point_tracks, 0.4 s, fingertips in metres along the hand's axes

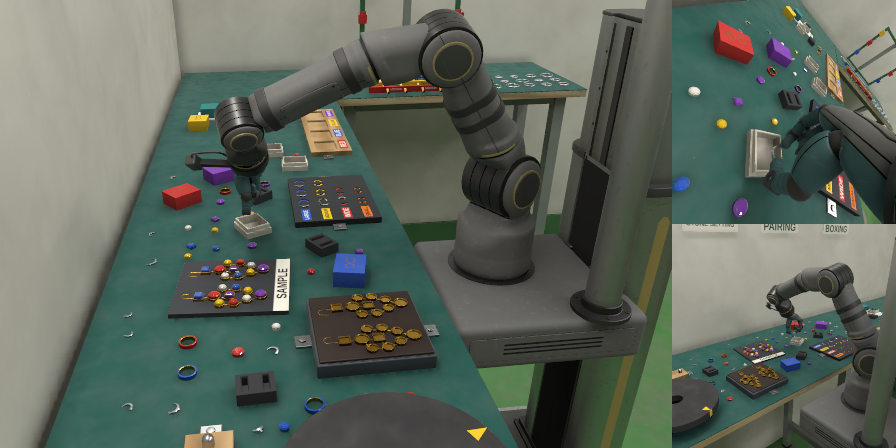R -150 -24 1074, 0 90 44, 4 -44 90, 8, tips 15 24 90, 15 53 92, 5 38 55. Base. Camera 504, 0 -90 -45
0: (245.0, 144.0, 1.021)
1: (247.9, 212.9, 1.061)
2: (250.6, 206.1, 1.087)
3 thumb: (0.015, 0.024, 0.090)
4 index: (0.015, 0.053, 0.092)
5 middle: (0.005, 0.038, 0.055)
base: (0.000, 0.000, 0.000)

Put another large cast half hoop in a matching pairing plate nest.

0: (269.2, 127.3, 1.102)
1: (267.7, 190.8, 1.147)
2: (276.6, 186.8, 1.164)
3 thumb: (0.015, 0.026, 0.089)
4 index: (0.016, 0.050, 0.090)
5 middle: (0.005, 0.037, 0.056)
